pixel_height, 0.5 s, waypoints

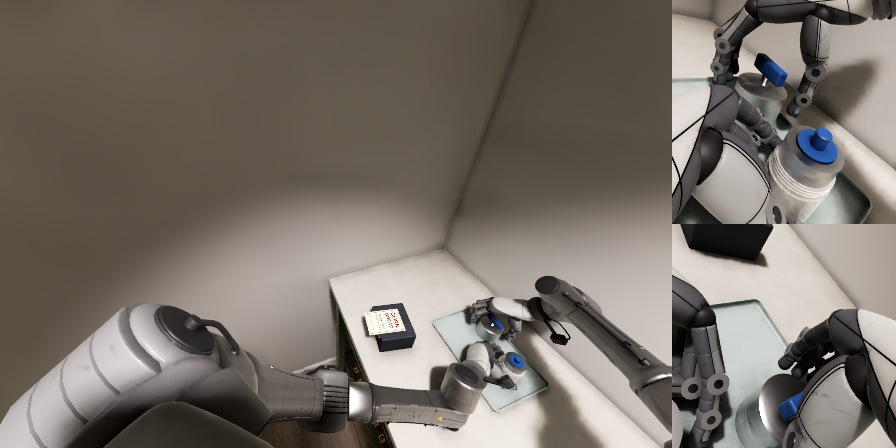R 500 699 392, 0 100 0, -75 0 66, 78, tips 11 4 134, 25 98 136, 6 98 135, -11 99 131. L 493 722 284, 83 54 -13, -16 0 -99, 49, tips 11 -6 134, 16 -95 135, 7 -47 80, -11 -43 71. Base. Camera 751, 0 59 81, 100 0 0

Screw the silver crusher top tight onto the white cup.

R490326052499501501484t502508500i500492500m500490500r500490500 L505366029500501501492t500497500i500510500m500500500r500500500 B500500500
